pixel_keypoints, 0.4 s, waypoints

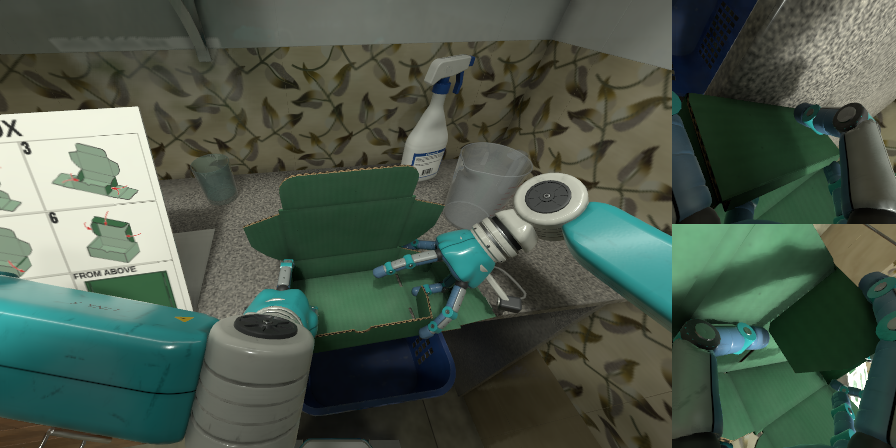R 116 101 404, -70 56 43, -70 -45 -56, 83, tips 0 -24 118, 72 0 121, 0 73 124, -63 0 123. L -72 124 374, -9 10 99, -100 -3 -9, 19, tips 0 20 123, 96 0 108, 0 -12 125, -60 0 123. Base. Head 0 45. Camera 384, 0 -71 -71

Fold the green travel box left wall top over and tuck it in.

R642536508590610510552579501t500493502i489500503m500500500r513500502 L435668482438621489456621488t500500500i500500500m500507497r499500499 B500500500 E499500
